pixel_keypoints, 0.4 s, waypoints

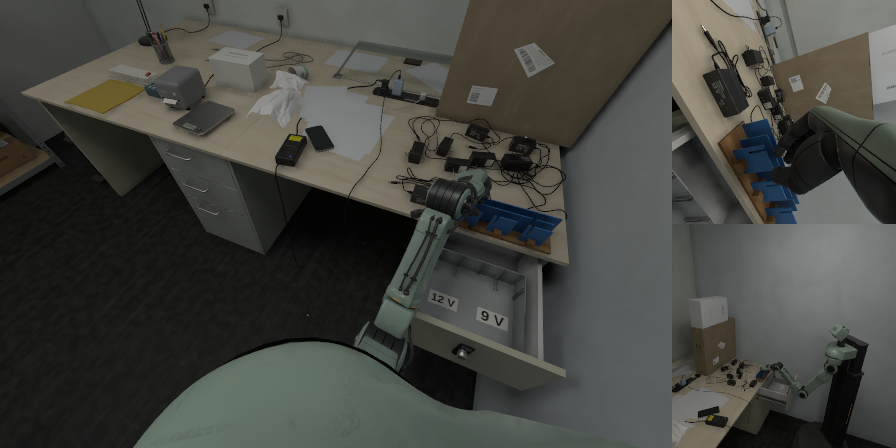R 383 -51 775, 62 46 63, 24 -88 41, 15, tips 20 39 148, 31 73 150, 8 73 149, -14 48 80. Base. Head -18 52. Camera 858, 0 -62 -79

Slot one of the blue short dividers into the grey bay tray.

R621430515636476511636456515t500500500i500500500m500501500r500500500 B500500500
